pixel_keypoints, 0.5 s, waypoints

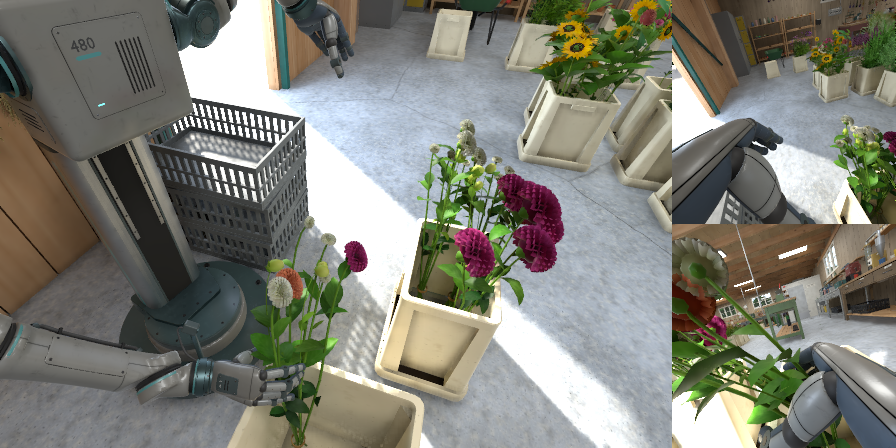R -108 271 674, 62 -5 79, 77 24 -59, 76, tips 14 5 122, 21 97 121, 4 95 123, -12 93 119, -28 104 96. L 17 -340 698, 42 72 56, -18 67 -72, 93, tips 15 10 122, 21 -103 119, 4 -105 123, -13 -106 119, -28 -102 98. Camera 1146, 2 -73 -68

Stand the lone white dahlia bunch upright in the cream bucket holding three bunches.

R393731465433679464461708475t502513500i500496501m500491500r500499500l500500500 L482163500m500500500
